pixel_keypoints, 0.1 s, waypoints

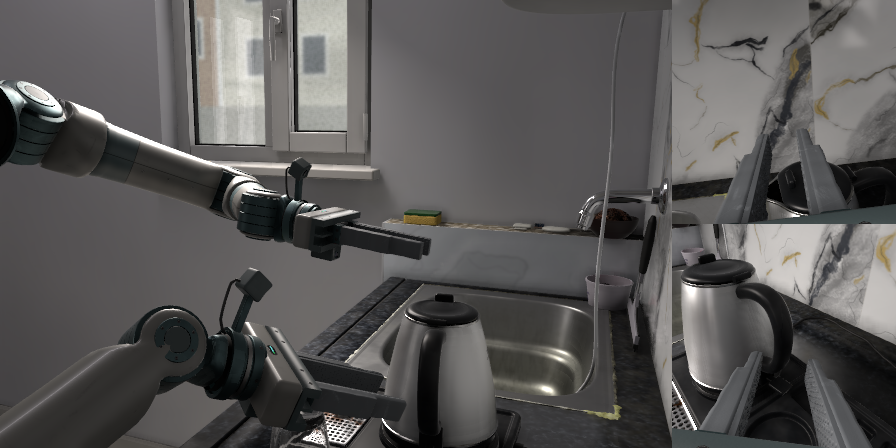R 51 194 700, 83 29 48, 39 31 -87, 44. L 114 33 865, 89 19 -41, -43 11 -90, 26. Camera 463, 0 -98 -18

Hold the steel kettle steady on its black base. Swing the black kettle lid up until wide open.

R462748508541741508568787509 L499531470577566489582555492
